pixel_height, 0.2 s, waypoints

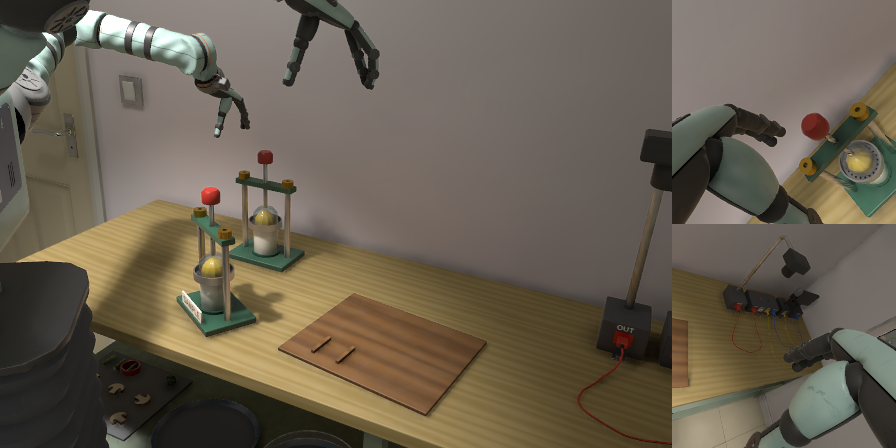R -4 136 788, 0 100 0, 98 0 18, 81, tips 13 -10 103, 18 89 104, 3 90 105. L -225 364 1399, 0 100 0, -50 0 -87, 81, tips 13 10 103, 20 -89 104, 5 -90 105. Base. Camera 723, 2 39 92, 100 -4 0

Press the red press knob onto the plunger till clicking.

done
